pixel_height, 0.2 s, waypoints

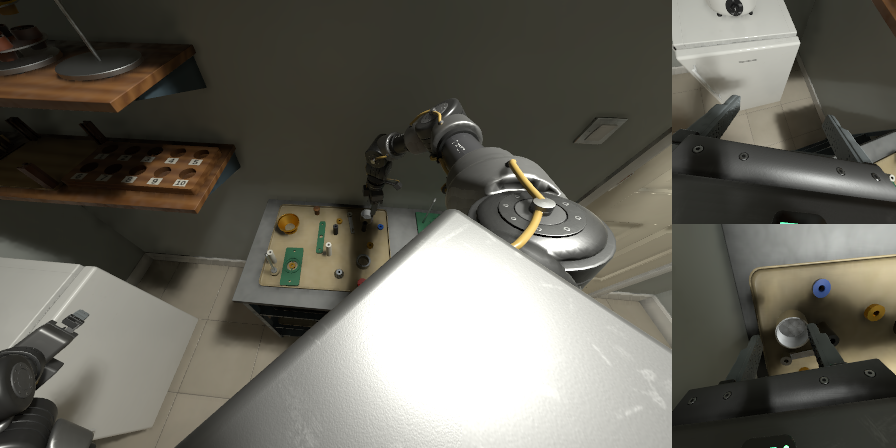R 152 726 630, 0 100 0, 8 0 -100, 60. L -546 473 69, -61 69 38, 54 0 84, 110. Base. Head -41 54. Camera 812, 0 81 59, 100 0 0

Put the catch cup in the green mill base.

R369206081500480500506 L046341338500500500500 B500500500
